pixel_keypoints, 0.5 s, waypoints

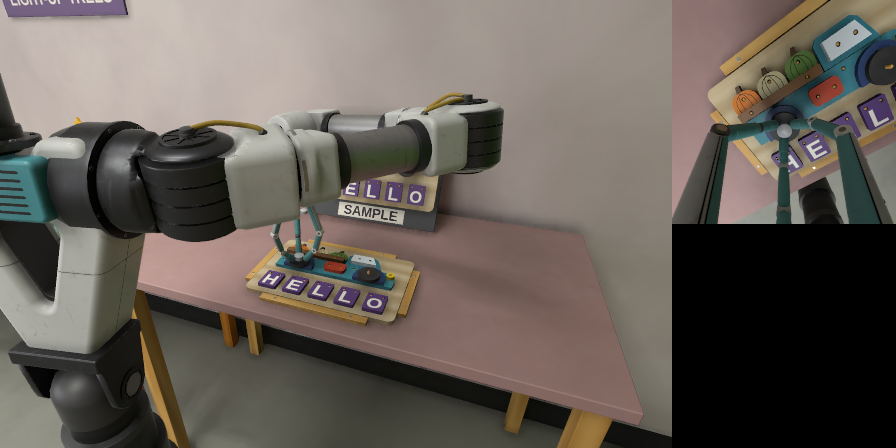R -87 72 929, 1 89 46, 11 46 -88, 21, tips 0 -16 199, 15 9 200, -15 8 199. Base. Camera 546, -1 -88 -47

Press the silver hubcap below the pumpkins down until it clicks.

R459468492462529497463545488t500496500i503502499m497502499 B500500500
